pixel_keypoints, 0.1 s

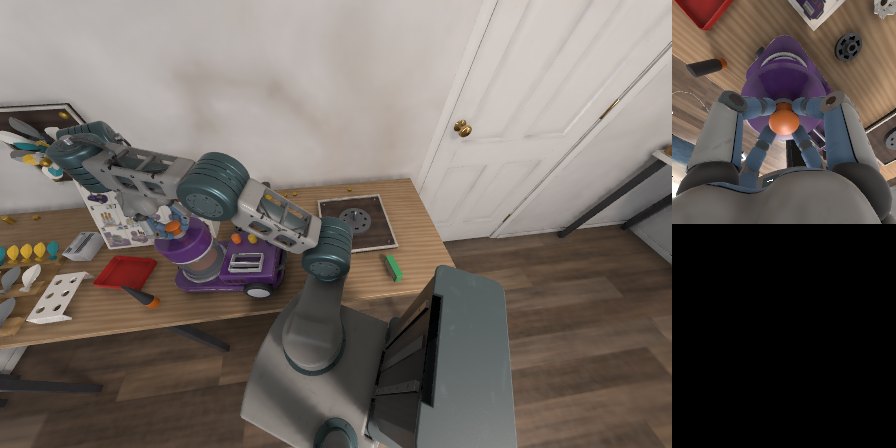R -466 6 639, 1 62 79, 100 -6 4, 38, tips 0 -28 157, 28 0 157, 0 28 158, -29 0 157. Base. Head -69 52. Camera 784, 0 -62 -79

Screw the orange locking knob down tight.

R308457499324502499349501499t500494500i505500500m500505500r494500500 B500500500
